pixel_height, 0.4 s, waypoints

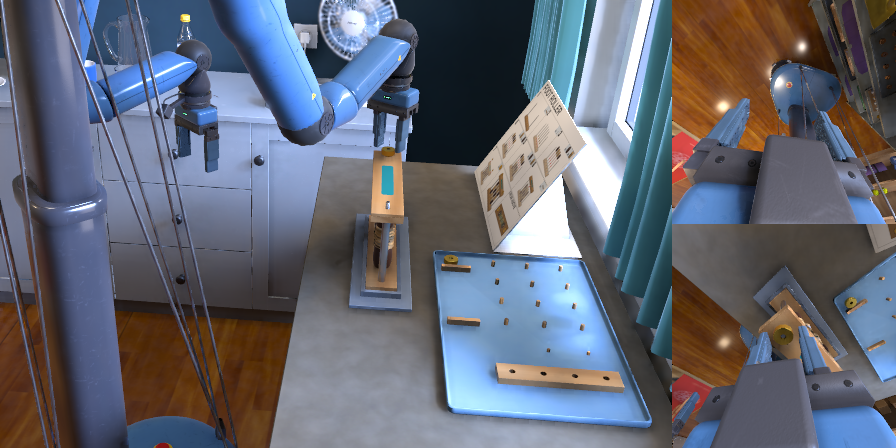R 141 616 1533, 0 100 1, 84 0 -55, 41. L -273 687 1575, 0 100 0, 68 0 -73, 94. Base. Camera 832, 2 47 88, 100 -4 0

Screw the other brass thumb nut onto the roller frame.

R415149217500486500494 L197157144 B500500500
